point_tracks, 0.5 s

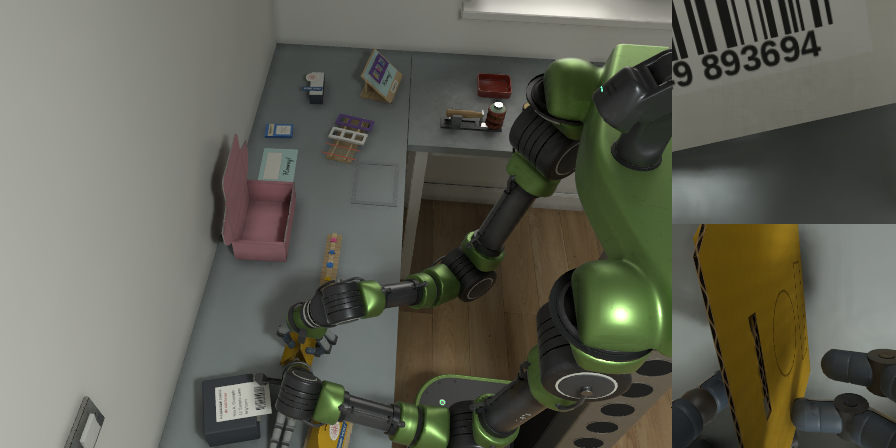R -69 279 1376, -7 63 77, 97 24 -10, 35, tips 0 -33 144, 12 28 135, -12 10 128. L -110 405 1354, -22 62 76, 14 -75 65, 126, tips 0 103 127, 12 -102 129, -12 -102 129. Base. Camera 1300, -1 -64 -77
0: (306.3, 319.5, 1.283)
1: (292.9, 343.1, 1.379)
2: (316.2, 349.4, 1.374)
3: (0.000, -0.033, 0.144)
4: (0.012, 0.028, 0.135)
5: (-0.012, 0.010, 0.128)
10: (295.2, 382.1, 1.263)
11: (292.0, 374.8, 1.401)
12: (279.0, 436.5, 1.306)
13: (0.000, 0.103, 0.127)
14: (0.012, -0.102, 0.129)
15: (-0.012, -0.102, 0.129)
base: (0.000, 0.000, 0.000)

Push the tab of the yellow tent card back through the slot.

0: (308.9, 320.8, 1.285)
1: (298.3, 345.1, 1.380)
2: (315.9, 349.8, 1.376)
3: (0.000, -0.031, 0.142)
4: (0.012, 0.028, 0.134)
5: (-0.012, 0.007, 0.128)
10: (295.5, 381.8, 1.270)
11: (292.0, 377.3, 1.407)
12: (279.2, 437.7, 1.307)
13: (0.000, 0.099, 0.130)
